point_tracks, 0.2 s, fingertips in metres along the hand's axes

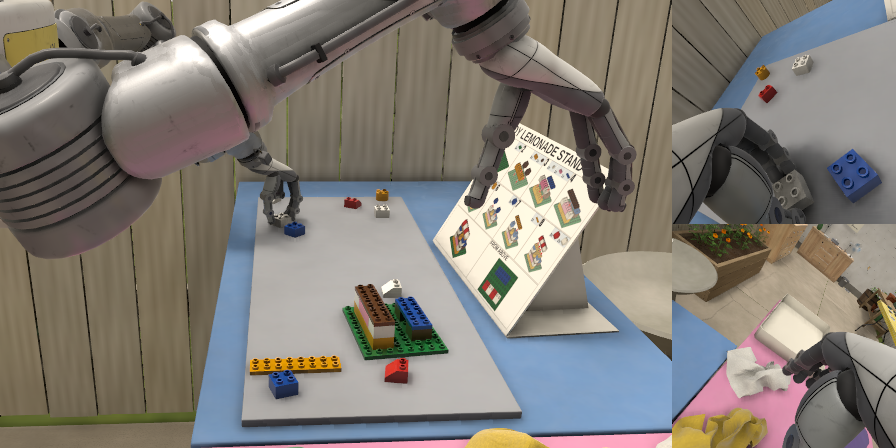R 187 -30 646, -2 94 34, 100 -1 9, 104, tips 9 -10 133, 25 112 135, 7 113 135, -11 113 131. L -121 -19 1536, -2 94 34, -69 23 -69, 34, tips 14 -25 134, 26 -75 136, 7 -75 135, -11 -43 71. Base. Camera 538, 2 -94 -34
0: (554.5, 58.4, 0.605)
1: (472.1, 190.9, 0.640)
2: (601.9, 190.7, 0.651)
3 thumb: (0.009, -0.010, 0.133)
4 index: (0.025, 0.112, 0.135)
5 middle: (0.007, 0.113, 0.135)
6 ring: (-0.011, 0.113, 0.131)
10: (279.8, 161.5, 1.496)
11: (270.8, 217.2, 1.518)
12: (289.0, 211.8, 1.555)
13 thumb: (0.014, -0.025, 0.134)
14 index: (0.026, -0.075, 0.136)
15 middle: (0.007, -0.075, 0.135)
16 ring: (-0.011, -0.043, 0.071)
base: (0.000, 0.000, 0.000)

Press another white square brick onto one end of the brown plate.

0: (554.5, 58.5, 0.605)
1: (472.1, 191.0, 0.640)
2: (601.9, 190.8, 0.651)
10: (279.8, 161.6, 1.496)
11: (274.4, 216.2, 1.525)
12: (285.6, 212.9, 1.548)
13 thumb: (0.015, -0.031, 0.134)
14 index: (0.026, -0.069, 0.136)
15 middle: (0.007, -0.068, 0.135)
